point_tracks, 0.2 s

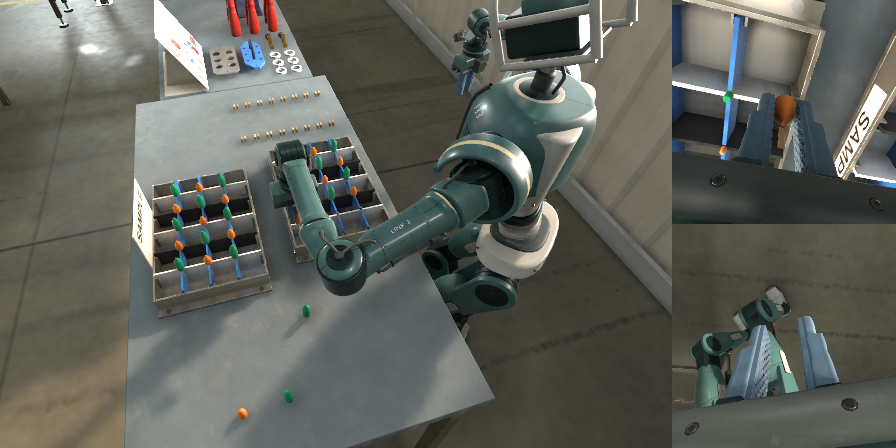R 411 -435 1319, 0 65 76, 82 -44 37, 24. L -100 -17 1062, 0 64 76, -96 22 -19, 17. Base. Camera 898, 0 -65 -76
0: (472.0, 52.0, 1.228)
1: (457.8, 90.1, 1.311)
2: (467.3, 85.8, 1.327)
10: (292.7, 183.1, 0.970)
11: (289.4, 217.9, 1.058)
12: (303.2, 214.9, 1.065)
base: (0.000, 0.000, 0.000)

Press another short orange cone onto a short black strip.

10: (299.7, 168.4, 1.004)
11: (299.0, 202.6, 1.094)
12: (306.3, 201.0, 1.097)
